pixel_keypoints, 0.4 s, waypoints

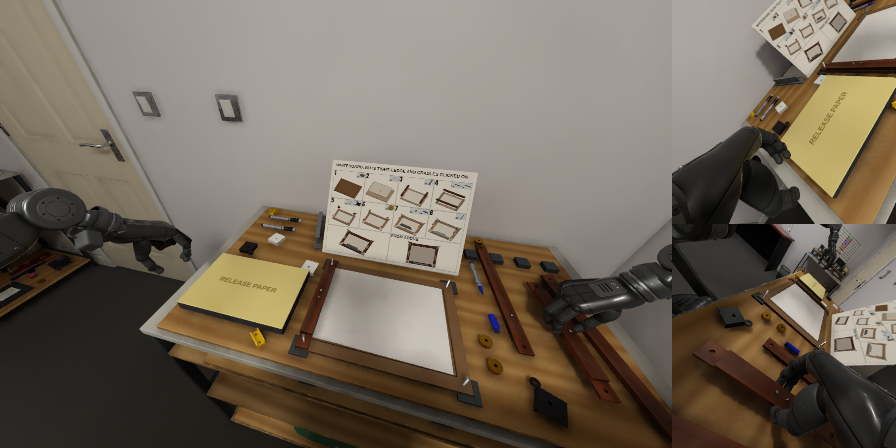R 514 229 499, 0 81 58, -98 -10 15, 26, tips 15 26 124, 23 67 125, 6 67 125, -10 41 57, -22 41 52. L -398 92 543, 0 81 59, -61 46 -64, 40, tips 15 -19 124, 24 -74 126, 7 -74 126, -10 -40 66, -21 -39 60. Base. Head 0 30. Camera 530, 0 -81 -59

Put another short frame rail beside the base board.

R748578455719636463703632459t501511497i500494499m500494498r499501499l500501499 L312495500324565504347546496t500500500i500500500m500500500r500500500l500500500 B500500500 E499500
